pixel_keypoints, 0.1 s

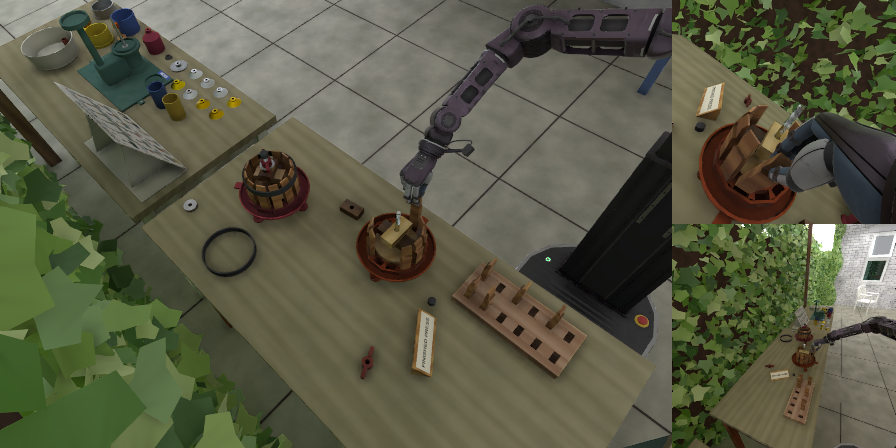R 201 -61 1112, 2 74 67, -70 48 -52, 3, tips 12 31 105, 20 47 106, 5 48 105, -8 35 47, -18 36 43. Base. Camera 1082, -7 -55 -83

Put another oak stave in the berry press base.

R585403501581461499577465502t502516494i498491497m499492496r500499501l500500500 B500500500
